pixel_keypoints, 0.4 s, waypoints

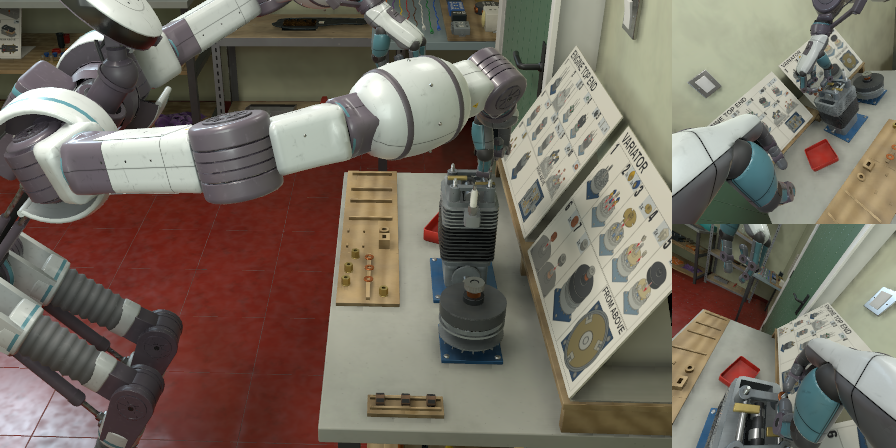R 284 -99 1539, 3 85 52, 41 -48 77, 4, tips 24 40 133, 27 73 135, 9 55 84. L 132 -292 1750, 1 87 49, -92 -18 35, 11, tips 21 -36 153, 23 -80 155, 9 -54 93. Base. Camera 896, -1 -87 -49

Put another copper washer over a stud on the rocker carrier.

R656330500649424499653414501t500498500i499505500m500500508 L563208500556291500567293501t500500500i500500500m500500500
